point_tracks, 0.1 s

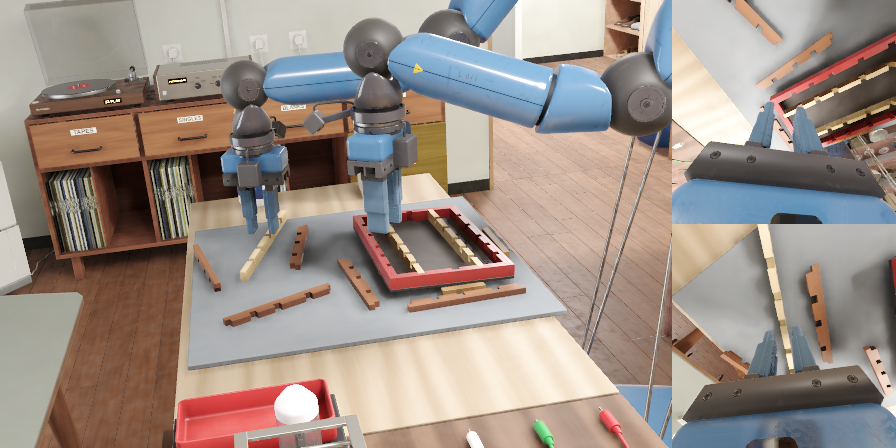R -117 0 1251, 8 93 37, 98 -1 -19, 24. L 65 -8 1044, 8 93 37, 48 -36 80, 29. Base. Camera 499, -8 -93 -37
0: (252.9, 151.1, 1.207)
1: (248.6, 223.4, 1.255)
2: (275.1, 223.2, 1.247)
10: (378.2, 129.7, 1.000)
11: (391.5, 210.7, 1.064)
12: (375.7, 223.7, 1.024)
base: (0.000, 0.000, 0.000)

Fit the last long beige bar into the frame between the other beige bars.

0: (253.7, 158.2, 1.211)
1: (249.3, 230.0, 1.259)
2: (275.7, 229.8, 1.251)
10: (378.3, 129.7, 1.000)
11: (391.6, 210.7, 1.064)
12: (375.9, 223.7, 1.025)
